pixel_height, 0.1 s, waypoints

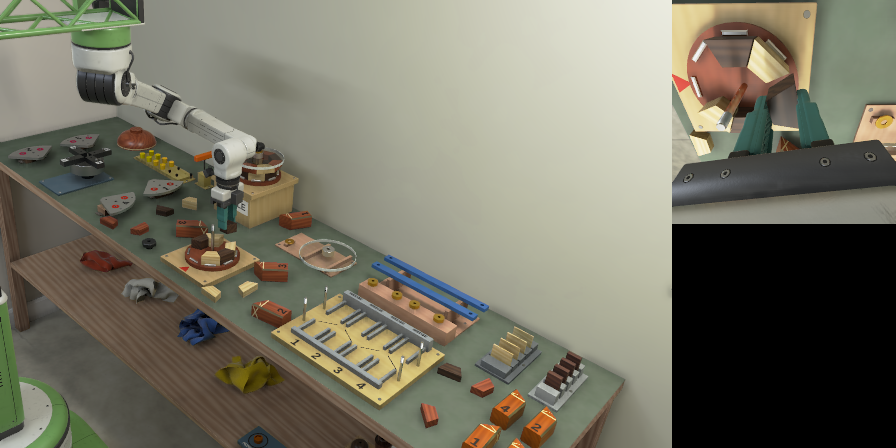R -229 1014 1825, 0 100 0, 52 0 85, 29. Base. Camera 1126, 5 48 88, 100 -10 0

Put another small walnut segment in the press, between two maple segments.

R226226101500518500491 B500500500
